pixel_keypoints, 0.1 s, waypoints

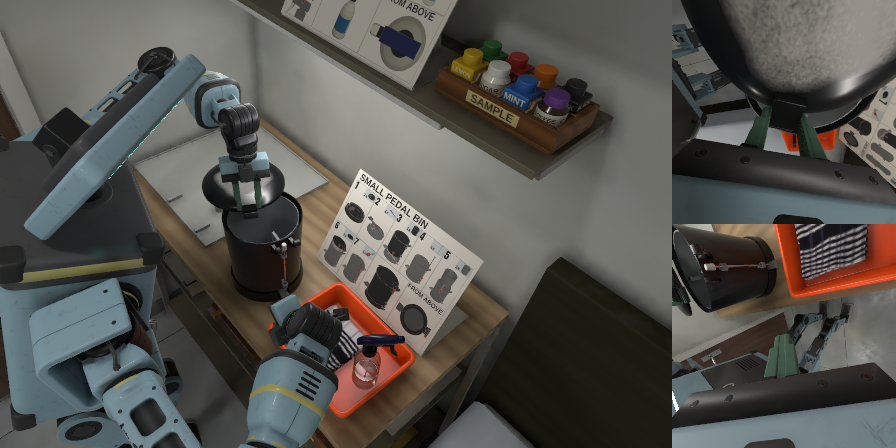R -114 206 1026, -38 15 91, 44 90 4, 0. L -212 -50 1221, 2 86 51, 97 -14 21, 35. Base. Camera 1137, 5 -70 -72

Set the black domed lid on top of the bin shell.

R461650499441641500446654500 L426423472438489473430492477 B500500500
